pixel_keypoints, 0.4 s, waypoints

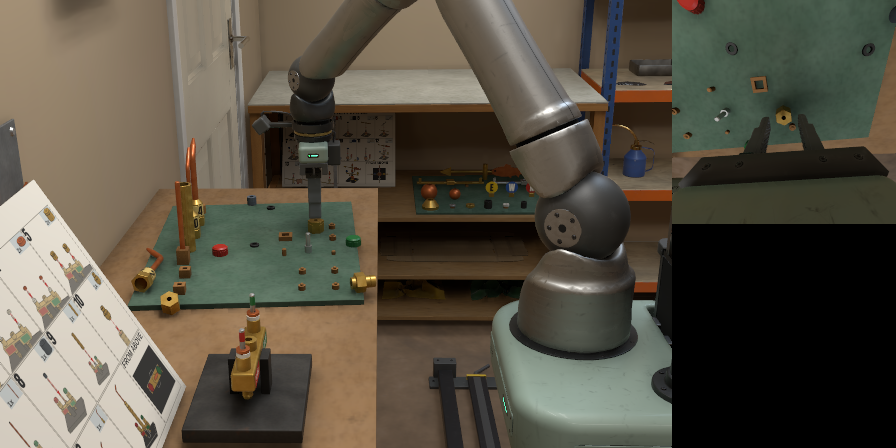R -36 -30 1515, 2 94 35, -2 -35 94, 40. Base. Camera 549, -2 -94 -35

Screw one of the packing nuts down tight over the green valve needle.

R477397506479505506478487506
